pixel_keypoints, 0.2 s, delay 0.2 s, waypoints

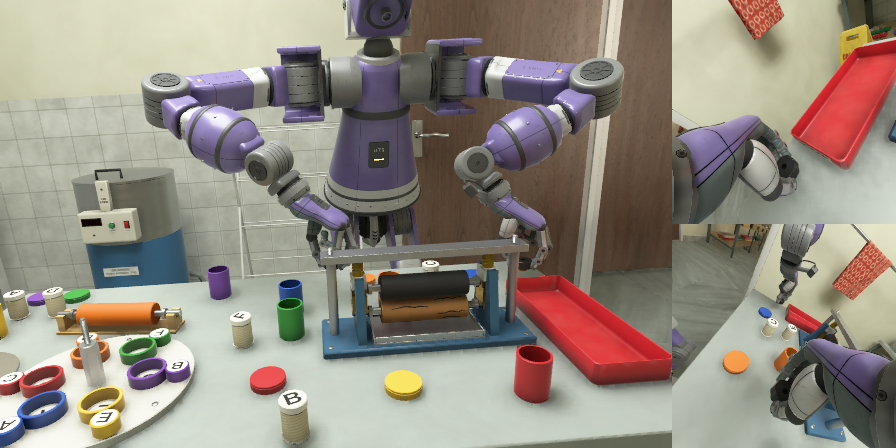R -9 72 865, 4 96 27, 98 2 -21, 25, tips 16 27 124, 23 67 125, 6 67 125, -10 43 56. L 381 76 910, 4 96 28, -93 -6 36, 25, tips 15 -27 124, 23 -68 125, 6 -66 125, -10 -43 56. Base. Camera 1190, -5 -96 -28

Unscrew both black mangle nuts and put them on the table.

R493499543489582542504584540t500517495i499493498m500490496r500499500 L687486510675568507691570513t501483495i499510497m500507497r500501500 B500500500
